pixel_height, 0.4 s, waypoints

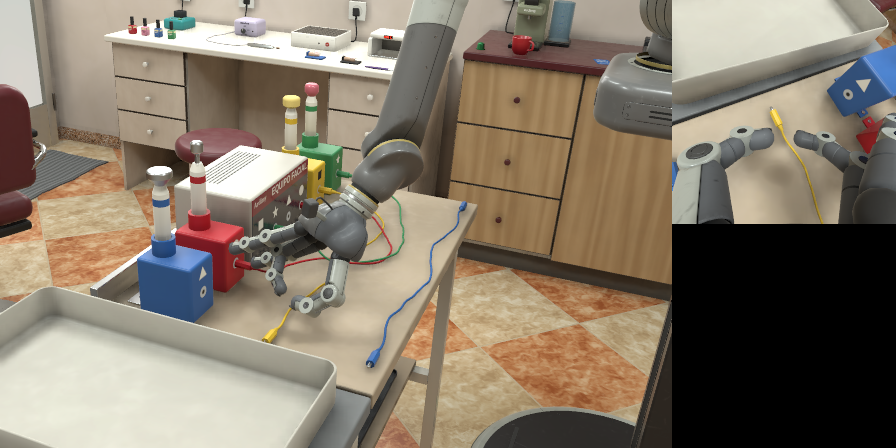R -51 592 987, -56 75 -34, -63 -13 76, 23, tips 0 -24 158, 30 125 157, 0 22 160, -30 122 159. Camera 651, 2 42 91, 100 -5 0

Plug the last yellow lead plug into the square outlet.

R273323026500501499499t500499500i500500500m500500500r500503497
